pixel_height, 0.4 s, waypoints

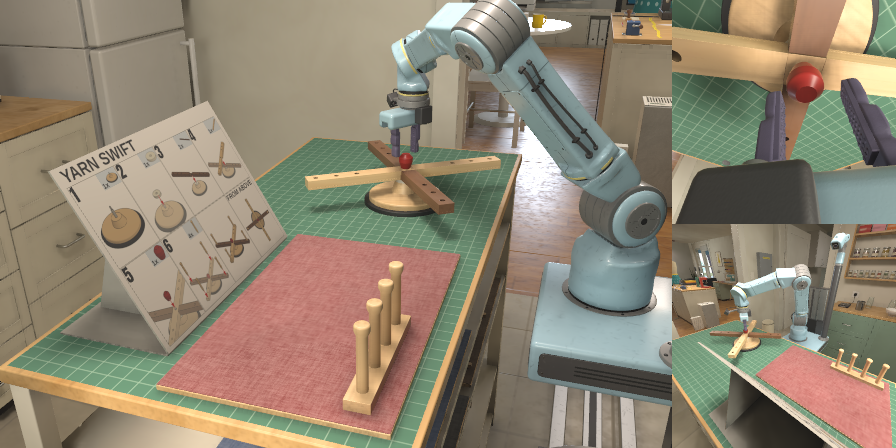R 156 428 1389, 0 100 -1, -81 0 -58, 41. Base. Camera 551, -1 40 92, 100 2 0

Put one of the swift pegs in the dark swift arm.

R412136163500435500494 B500500500
